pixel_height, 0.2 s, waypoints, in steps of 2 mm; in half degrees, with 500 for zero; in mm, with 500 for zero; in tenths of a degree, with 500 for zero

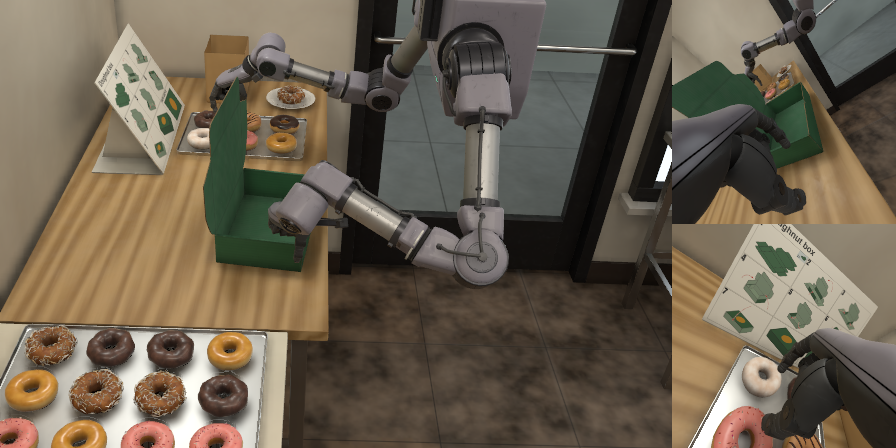R -253 960 1930, -8 100 2, -98 -8 19, 36, tips 15 10 124, 23 79 126, 5 43 75, -11 40 66, -27 38 59. L -34 919 1250, -5 99 17, 17 17 -97, 36, tips 15 -11 124, 23 -80 126, 5 -44 74, -11 -40 66, -27 -37 60. Base. Camera 1922, 3 57 82, 100 -5 0

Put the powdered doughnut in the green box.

R222107480499507498498t500503500i500500500m500500500r500500500l500500501 L295243502500500499496t500498500i500502500m500500500r500500500l500500500 B500500500
